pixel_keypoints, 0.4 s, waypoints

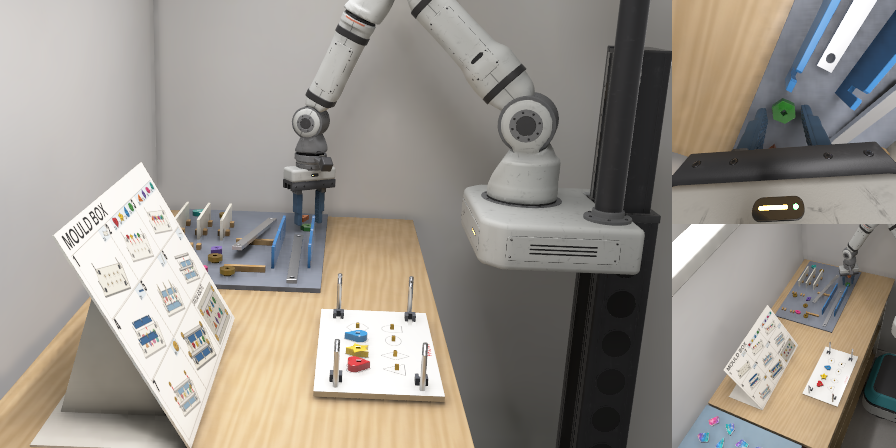R -63 -12 1920, -4 96 27, -86 11 -50, 42. Base. Camera 537, 4 -96 -27

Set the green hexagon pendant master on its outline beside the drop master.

R473422502483496502460501502 B500500500
